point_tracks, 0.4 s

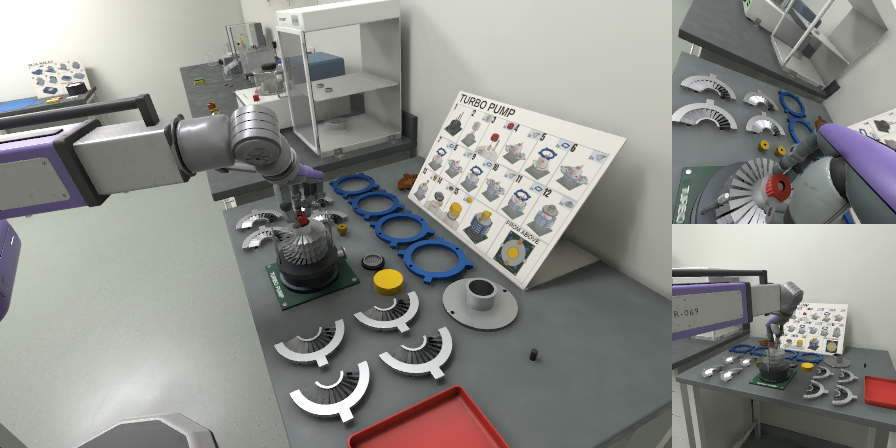R -71 -15 712, 11 84 53, 29 -54 79, 24, tips 15 27 122, 24 66 123, 6 67 123, -9 31 78, -18 32 70. Base. Camera 516, -11 -84 -54
0: (287.2, 157.2, 0.649)
1: (294.0, 221.1, 0.695)
2: (302.5, 209.3, 0.730)
3: (0.015, 0.027, 0.122)
4: (0.024, 0.066, 0.123)
5: (0.006, 0.067, 0.123)
6: (-0.009, 0.031, 0.078)
7: (-0.018, 0.032, 0.070)
base: (0.000, 0.000, 0.000)

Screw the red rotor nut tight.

0: (287.3, 157.9, 0.647)
1: (296.9, 218.8, 0.702)
2: (300.1, 212.0, 0.722)
3: (0.018, 0.057, 0.109)
4: (0.022, 0.047, 0.118)
5: (0.005, 0.051, 0.117)
6: (-0.009, 0.030, 0.074)
7: (-0.017, 0.031, 0.067)
